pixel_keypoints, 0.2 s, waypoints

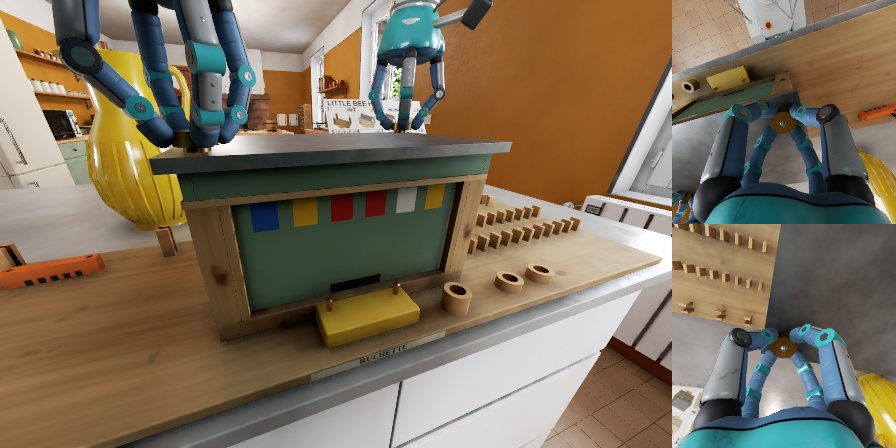R 99 -153 359, 1 91 41, -98 -8 20, 24, tips 0 -18 123, 18 0 123, 0 20 124, -21 0 123. L -101 -68 169, 1 91 40, -67 30 -67, 24, tips 0 18 123, 19 0 123, 0 -20 123, -19 0 122. Base. Head -17 24. Camera 209, 0 -91 -41

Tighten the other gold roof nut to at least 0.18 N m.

R574193500578345501551345498t500498500i500500500 L291075500319352511380350493t500502500m500500500r499500501 B500500500 E501500
